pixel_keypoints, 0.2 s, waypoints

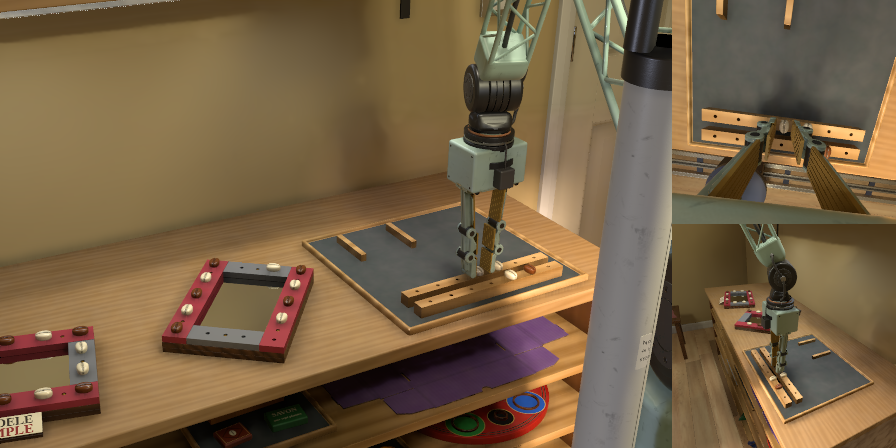R 269 69 1813, -1 90 43, 87 -21 45, 30. Camera 1681, 1 -90 -43

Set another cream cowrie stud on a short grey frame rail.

R645468501630560501651551501
